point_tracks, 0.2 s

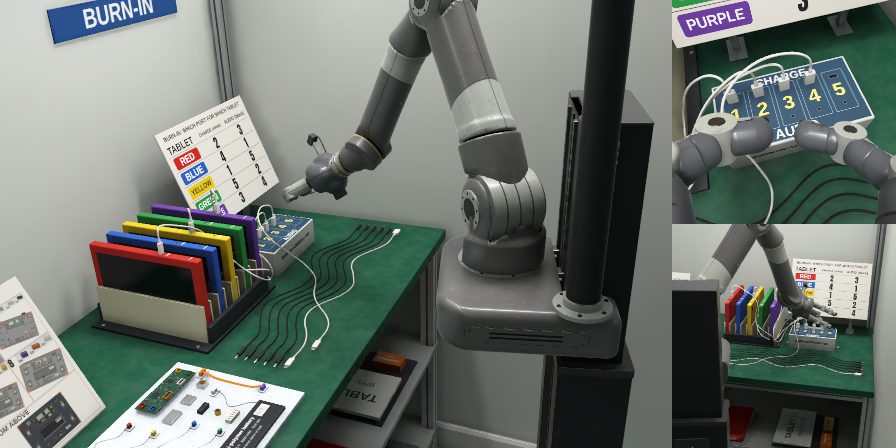R -98 -73 1759, -62 36 70, 65 -27 71, 14, tips 0 -20 158, 30 125 157, 0 17 160, -30 124 157. Base. Camera 854, -6 -91 -41
0: (324.9, 174.6, 1.674)
1: (291.2, 195.5, 1.747)
2: (300.6, 192.3, 1.771)
3: (0.000, -0.020, 0.158)
4: (0.030, 0.125, 0.157)
5: (0.000, 0.017, 0.160)
6: (-0.030, 0.124, 0.157)
base: (0.000, 0.000, 0.000)

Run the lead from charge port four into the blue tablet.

0: (321.8, 173.0, 1.619)
1: (293.5, 200.6, 1.697)
2: (304.4, 198.2, 1.718)
4: (0.030, 0.124, 0.158)
5: (0.000, 0.018, 0.160)
